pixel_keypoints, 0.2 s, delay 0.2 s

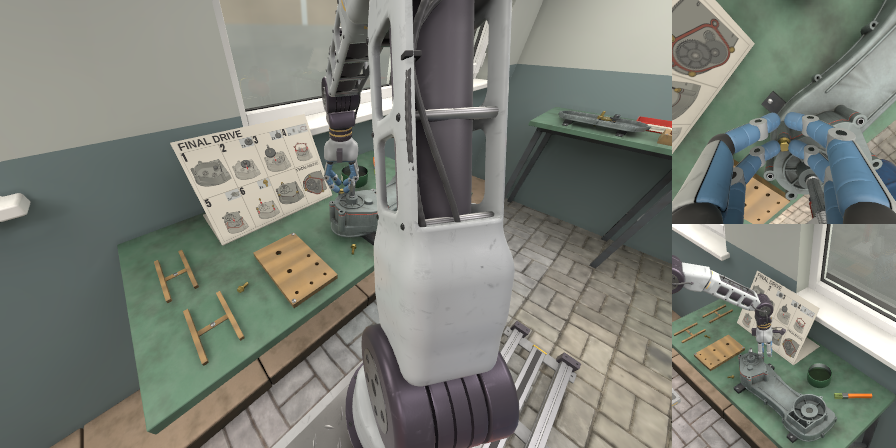R 19 -120 710, 4 73 68, 99 5 -11, 4, tips 18 -11 145, 18 9 145, -18 13 146, -18 -12 146. Base. Head -39 40. Camera 490, 0 -77 -64

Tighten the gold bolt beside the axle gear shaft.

R504385500502439508513443489t500494501i500509501m500505500r500495500 B500500500
